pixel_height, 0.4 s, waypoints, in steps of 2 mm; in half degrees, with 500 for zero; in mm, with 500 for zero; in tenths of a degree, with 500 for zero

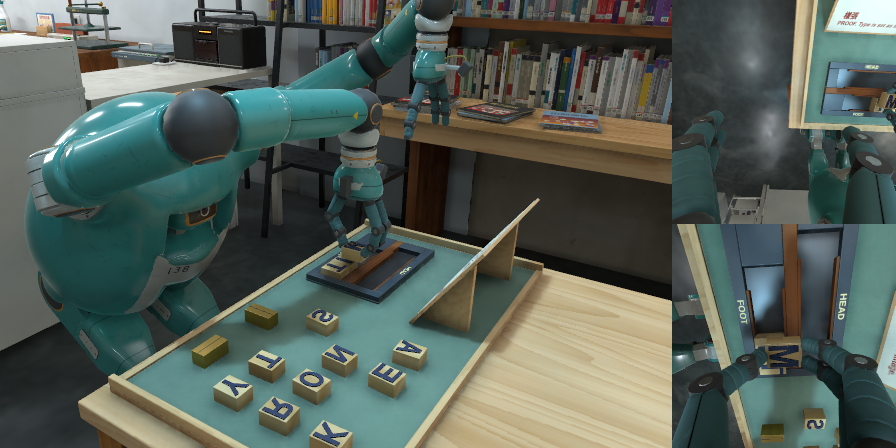R 41 430 932, 0 100 -1, 83 -1 -55, 35, tips 0 -26 145, 12 25 147, -12 26 147. L 185 269 1158, 0 100 0, -55 0 -83, 126, tips 0 75 145, 12 -74 147, -12 -74 147. Base. Camera 1242, 1 39 92, 100 -1 0

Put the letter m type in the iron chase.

R354237404500500499485t500516495i500487497m500487497 L425124487 B500500500
